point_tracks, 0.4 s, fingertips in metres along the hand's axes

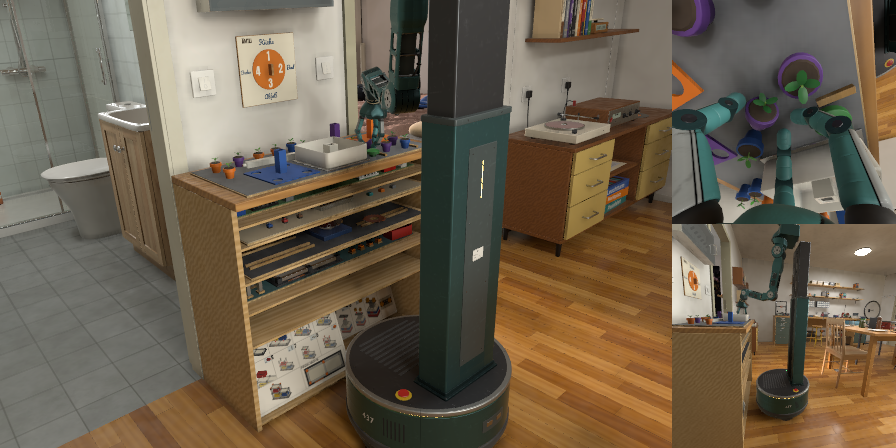R 121 -288 1946, -9 93 35, -31 30 -90, 46, tips 0 -58 152, 15 9 153, -16 9 152. Base. Camera 1307, -4 -93 -37
0: (372.7, 108.8, 1.904)
1: (371.0, 141.0, 1.975)
2: (366.3, 144.2, 1.916)
3 thumb: (0.000, -0.058, 0.152)
4 index: (0.015, 0.009, 0.153)
5 middle: (-0.016, 0.009, 0.152)
base: (0.000, 0.000, 0.000)

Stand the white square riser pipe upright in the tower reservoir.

0: (383.4, 113.0, 1.896)
1: (371.5, 141.7, 1.976)
2: (366.4, 144.8, 1.917)
3 thumb: (0.000, -0.059, 0.153)
4 index: (0.016, 0.009, 0.153)
5 middle: (-0.015, 0.009, 0.152)
